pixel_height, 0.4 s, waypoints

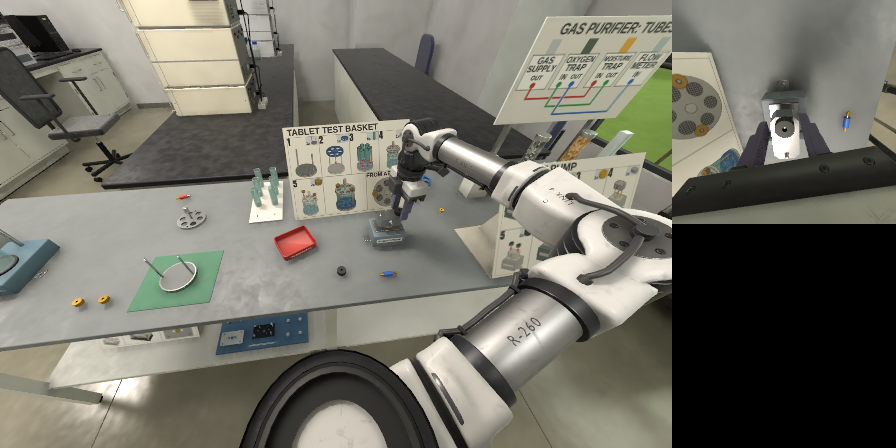R 187 443 487, 0 100 0, 29 0 -96, 42. Base. Camera 558, 0 72 70, 100 0 0

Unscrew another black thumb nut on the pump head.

R399209115500500500458 B500500500
